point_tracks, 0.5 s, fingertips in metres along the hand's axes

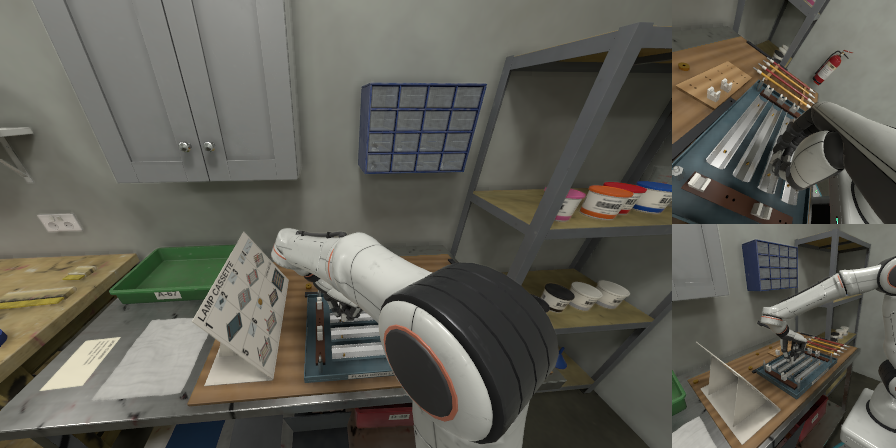R 25 270 690, -1 87 49, 100 -2 4, 9, tips 22 50 176, 33 80 178, 10 81 177, -14 61 79, -31 59 72. Base. Head -5 28. Camera 680, 0 -89 -46
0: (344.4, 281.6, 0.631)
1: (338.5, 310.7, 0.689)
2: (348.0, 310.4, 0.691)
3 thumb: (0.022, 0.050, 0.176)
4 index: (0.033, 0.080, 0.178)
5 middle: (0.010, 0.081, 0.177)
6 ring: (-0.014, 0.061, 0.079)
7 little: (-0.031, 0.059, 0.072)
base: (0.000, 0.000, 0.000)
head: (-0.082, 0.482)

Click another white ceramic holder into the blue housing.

0: (319.4, 311.9, 0.577)
1: (316.7, 340.9, 0.634)
2: (323.7, 340.8, 0.635)
3 thumb: (0.026, 0.087, 0.160)
4 index: (0.030, 0.060, 0.169)
5 middle: (0.008, 0.063, 0.168)
